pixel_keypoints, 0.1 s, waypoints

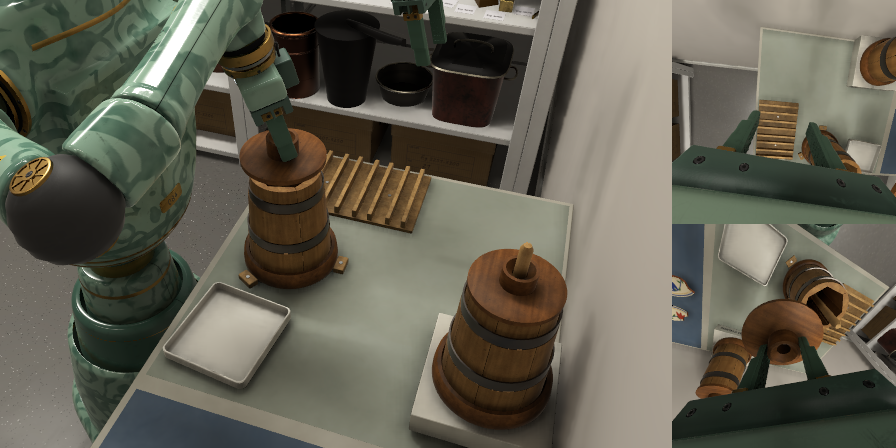R -70 -109 831, 24 64 73, -32 -65 69, 40. L 144 -270 981, 24 78 58, -43 62 -65, 65. Base. Camera 796, 0 -72 -69

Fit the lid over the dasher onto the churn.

R415238531447358546443345512 L580127500 B500500500
